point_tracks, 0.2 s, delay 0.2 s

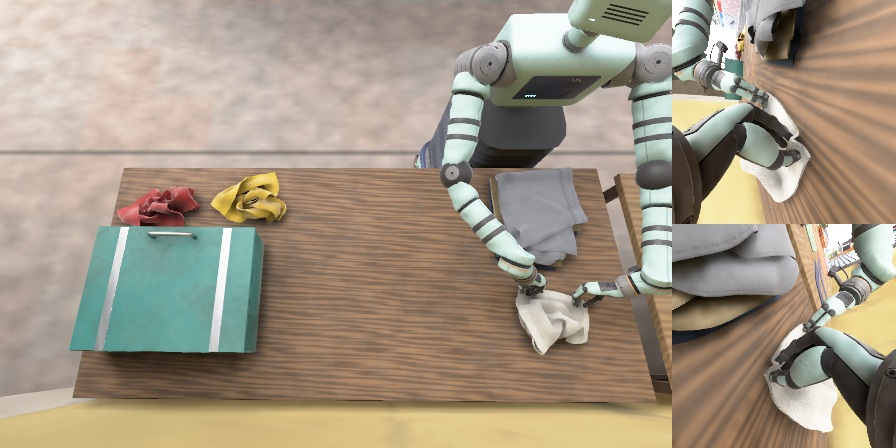R 578 204 1108, 0 63 77, 100 4 -3, 7, tips 12 30 105, 17 52 106, 3 48 105. L 740 239 1094, -14 74 66, 96 27 -10, 13, tips 13 -26 104, 17 -52 106, 4 -51 105. Base. Camera 1135, -1 -33 -94
0: (541.4, 268.7, 1.016)
1: (519.6, 289.5, 1.109)
2: (528.7, 289.9, 1.108)
3: (0.012, 0.030, 0.105)
4: (0.017, 0.052, 0.106)
5: (0.003, 0.048, 0.105)
10: (605.1, 276.6, 1.015)
11: (585.9, 303.8, 1.092)
12: (574.6, 300.7, 1.096)
13: (0.013, -0.026, 0.104)
14: (0.017, -0.052, 0.106)
15: (0.004, -0.051, 0.105)
base: (0.000, 0.000, 0.000)

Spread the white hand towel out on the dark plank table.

0: (541.4, 269.4, 1.019)
1: (520.7, 290.0, 1.113)
2: (527.3, 290.3, 1.112)
3: (0.012, 0.041, 0.105)
4: (0.018, 0.048, 0.105)
5: (0.003, 0.040, 0.105)
10: (603.2, 276.8, 1.018)
11: (582.0, 303.3, 1.096)
12: (575.2, 301.4, 1.098)
13: (0.013, -0.032, 0.104)
14: (0.018, -0.044, 0.105)
15: (0.004, -0.044, 0.105)
